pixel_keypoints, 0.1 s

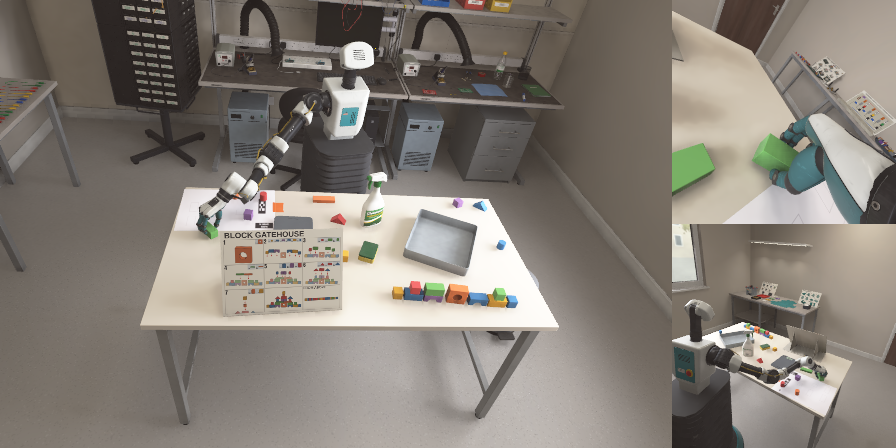R -526 22 1823, -26 84 47, -65 21 -73, 31, tips 15 21 125, 23 68 126, 6 67 126, -10 40 61, -21 40 55. Base. Camera 1256, 10 -77 -63

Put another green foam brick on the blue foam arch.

R376456486375493484368495490t501513498i500495498m500493498r500500498l500500498 B500500500
